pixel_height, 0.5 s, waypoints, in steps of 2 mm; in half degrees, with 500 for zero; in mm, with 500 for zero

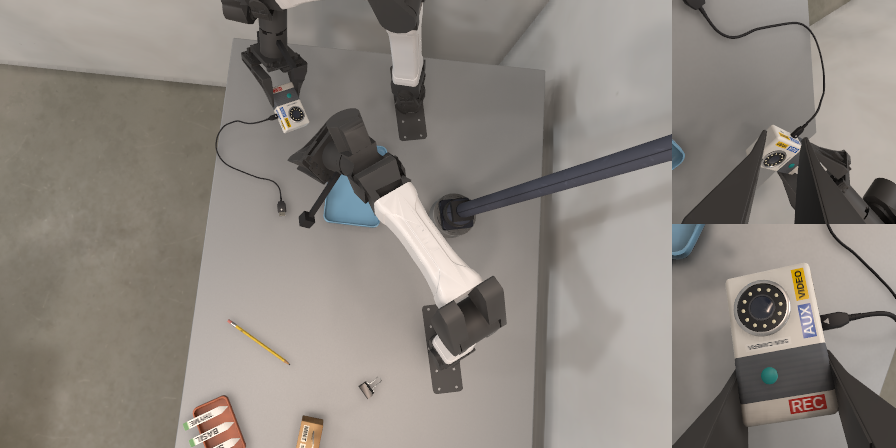R -98 898 406, -7 87 -49, -84 -32 -45, 60. L -64 825 233, -56 72 42, -59 -70 40, 26. Camera 1845, 2 99 13, 100 -2 0

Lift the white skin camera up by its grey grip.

R282095485507482534490 L294148512496513508500
